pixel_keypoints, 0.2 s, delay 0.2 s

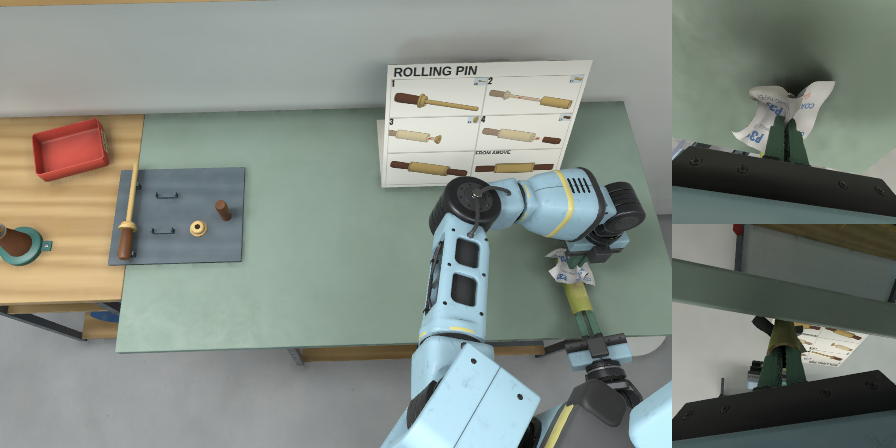R 519 178 1066, -7 -84 53, -91 27 31, 7. L 516 83 1087, 2 55 84, 100 -7 2, 3. Base. Camera 1097, 0 -37 -93

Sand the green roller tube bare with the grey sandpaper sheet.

R764706500753620500733627502 L767548477750588479736589479 B500500500
